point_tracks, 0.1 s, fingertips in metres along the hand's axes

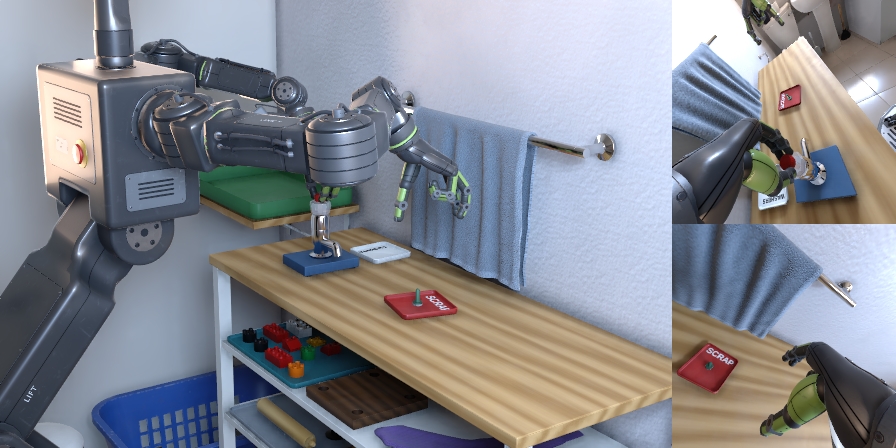R 158 -20 1730, -1 96 28, 96 -7 28, 93, tips 15 -7 124, 24 101 125, 7 101 126, -10 40 66, -22 39 60. L -33 -61 2110, 1 96 28, -70 -20 68, 16, tips 15 -31 124, 24 -61 125, 6 -62 125, -10 -43 56, -22 -42 51. Base. Camera 681, 0 -96 -28
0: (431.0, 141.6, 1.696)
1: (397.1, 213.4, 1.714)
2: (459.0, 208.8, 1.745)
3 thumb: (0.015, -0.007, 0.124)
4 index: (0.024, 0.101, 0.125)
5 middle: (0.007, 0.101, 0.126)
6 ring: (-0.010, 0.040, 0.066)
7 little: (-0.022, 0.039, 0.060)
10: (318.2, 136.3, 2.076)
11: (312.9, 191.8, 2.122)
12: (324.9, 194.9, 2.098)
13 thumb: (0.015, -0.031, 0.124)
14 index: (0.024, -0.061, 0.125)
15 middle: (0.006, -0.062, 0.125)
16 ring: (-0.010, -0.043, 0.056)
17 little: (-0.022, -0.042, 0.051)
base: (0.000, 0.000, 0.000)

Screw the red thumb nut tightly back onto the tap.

0: (431.0, 141.7, 1.696)
1: (397.2, 213.4, 1.714)
2: (458.8, 208.9, 1.745)
6 ring: (-0.010, 0.040, 0.065)
7 little: (-0.021, 0.039, 0.060)
10: (318.7, 137.2, 2.076)
11: (317.3, 192.8, 2.121)
12: (320.9, 195.3, 2.102)
13 thumb: (0.015, -0.043, 0.120)
14 index: (0.023, -0.054, 0.123)
15 middle: (0.006, -0.055, 0.123)
17 little: (-0.022, -0.042, 0.050)
